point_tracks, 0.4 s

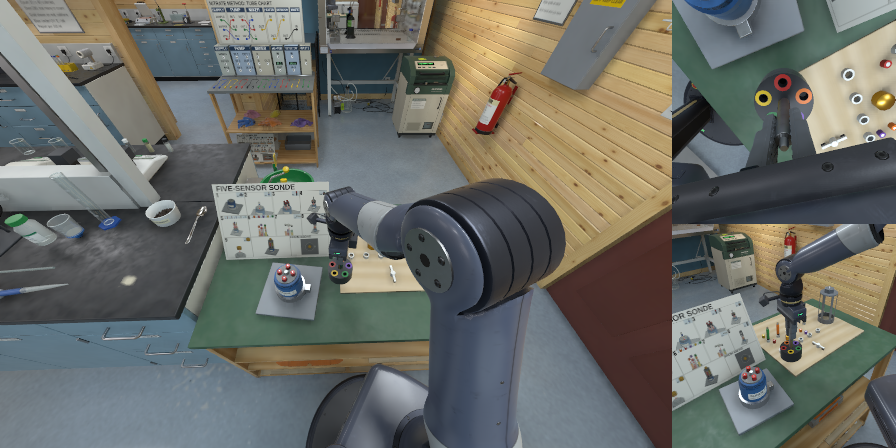R 14 103 680, 1 66 75, 17 -74 65, 15. Base. Head 33 49. Camera 774, 0 -66 -75
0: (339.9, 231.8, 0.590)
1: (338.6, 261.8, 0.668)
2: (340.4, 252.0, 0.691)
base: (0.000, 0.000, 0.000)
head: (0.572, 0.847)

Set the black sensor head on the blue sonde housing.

0: (320.4, 226.3, 0.567)
1: (323.8, 255.6, 0.651)
2: (321.7, 250.2, 0.663)
head: (0.570, 0.847)
